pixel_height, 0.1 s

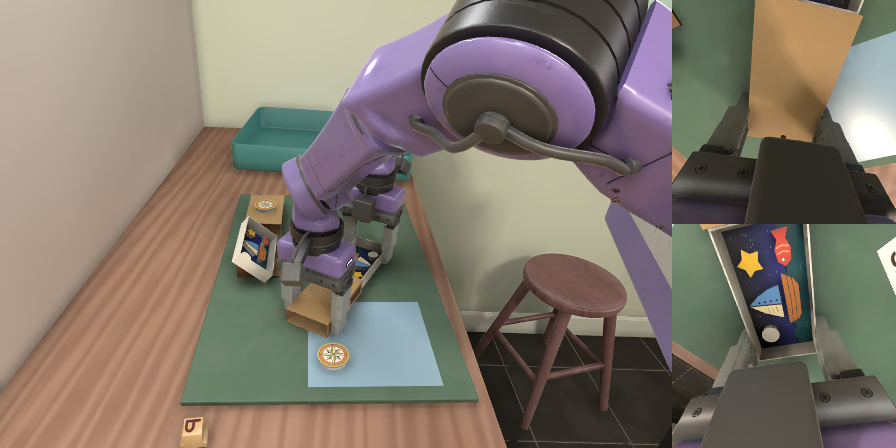R 76 442 670, 0 100 0, -89 0 45, 62. L -10 445 500, 0 100 0, 89 0 -46, 67. Base. Camera 466, 2 51 86, 100 -5 0

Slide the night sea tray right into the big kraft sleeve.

R366249024500500500499 L314312021500500500499 B500500500
